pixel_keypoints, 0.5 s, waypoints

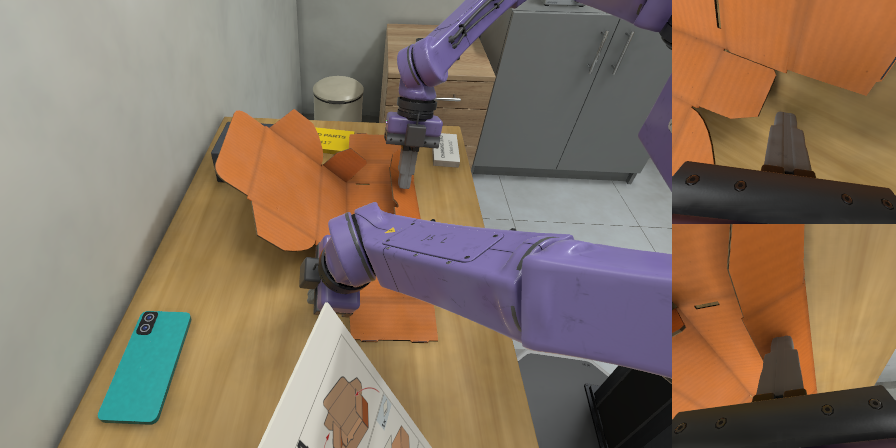R 131 -83 844, -8 90 43, 100 9 2, 0. L -26 108 662, -28 41 87, -1 90 -43, 0. Base. Camera 566, 0 -73 -69

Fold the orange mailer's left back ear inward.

R576343504562436504572437504 L502574514477618513478598512
